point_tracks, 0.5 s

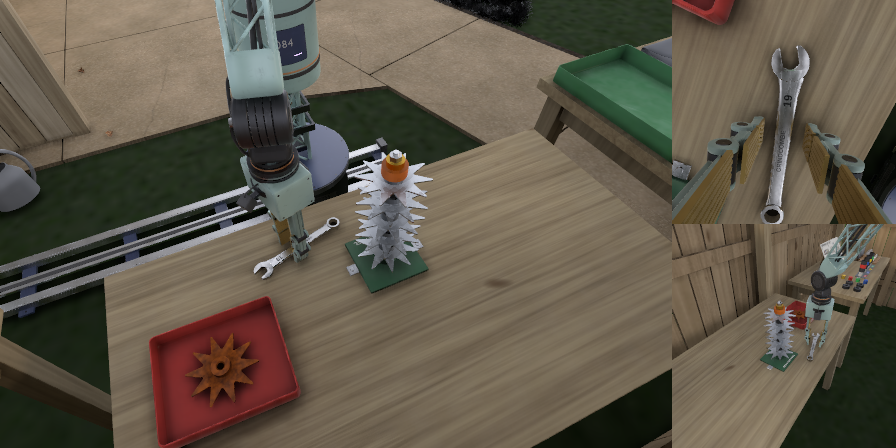R -99 43 877, 5 61 79, -62 -60 51, 50. Camera 741, -4 -62 -79
0: (283.4, 207.9, 0.782)
1: (300.3, 252.2, 0.859)
2: (282.8, 232.6, 0.894)

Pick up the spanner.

0: (283.9, 208.8, 0.786)
1: (295.4, 247.3, 0.872)
2: (287.9, 238.8, 0.888)
